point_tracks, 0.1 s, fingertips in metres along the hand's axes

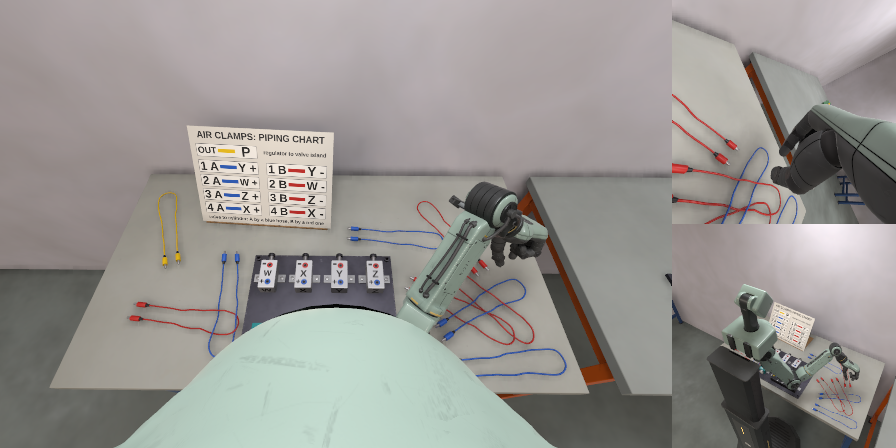R 423 82 743, 15 76 64, 90 -37 22, 10, tips 20 36 148, 21 77 150, 8 53 90, -13 49 80. Base. Head 0 56. Camera 821, 0 -56 -83
0: (517.7, 219.1, 0.667)
1: (501.5, 258.6, 0.740)
2: (511.0, 253.9, 0.746)
3 thumb: (0.020, 0.036, 0.148)
4 index: (0.021, 0.077, 0.150)
5 middle: (0.008, 0.053, 0.090)
6 ring: (-0.013, 0.049, 0.080)
base: (0.000, 0.000, 0.000)
head: (0.001, 0.977)

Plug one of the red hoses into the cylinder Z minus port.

0: (518.2, 219.6, 0.665)
1: (501.8, 259.1, 0.738)
2: (511.4, 254.3, 0.745)
3 thumb: (0.019, 0.036, 0.148)
base: (0.017, 0.000, 0.000)
